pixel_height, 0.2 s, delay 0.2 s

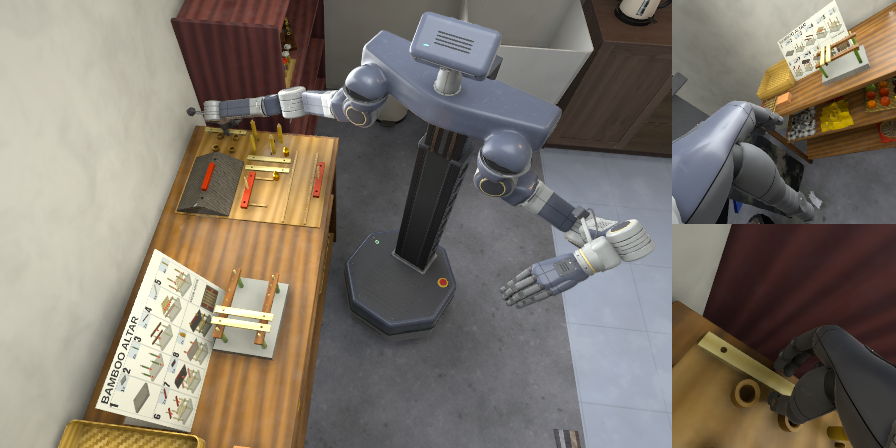R -430 1348 1290, 0 100 0, 12 0 99, 26, tips 15 27 124, 24 67 125, 6 68 125, -10 40 66, -22 40 60. L 441 978 434, -23 97 -6, 94 24 26, 96, tips 15 12 123, 21 -106 124, 4 -106 125, -13 -107 122, -28 -104 102. Base. Camera 1374, 0 85 53, 100 0 0

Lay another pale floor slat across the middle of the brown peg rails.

R229129022500500500488t500506500i500493500m500492500r500500499l500500500 L525287396500500500500 B500500500
